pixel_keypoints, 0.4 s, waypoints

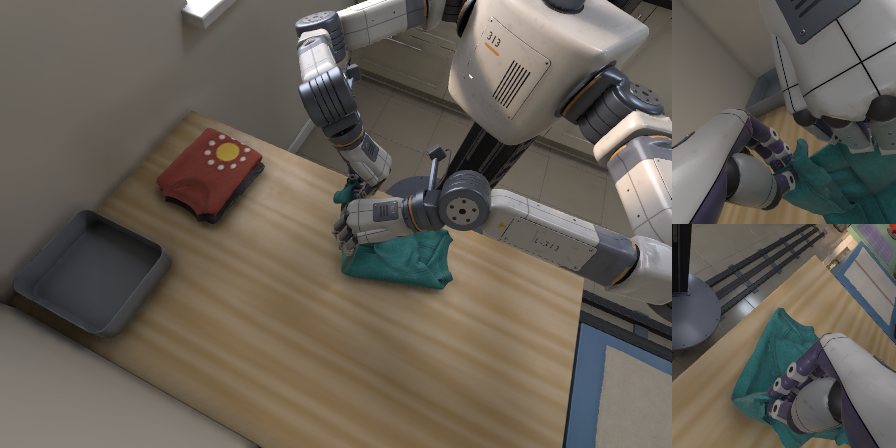R 48 -87 714, -22 40 89, 94 35 7, 0, tips 14 34 126, 22 49 125, 3 49 127, -12 47 122, -28 49 109. L 30 18 658, -30 43 85, 95 17 25, 1, tips 17 -43 122, 21 -59 125, 4 -58 125, -13 -52 122, -28 -54 109. Base. Camera 1551, 7 -46 -89

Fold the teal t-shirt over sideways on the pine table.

R566388497535435496544440498t503527490i498490496m502492496r500500500l500500500 L567473501537517496530515497t501487495i499511496m500505498r500500500l500500500
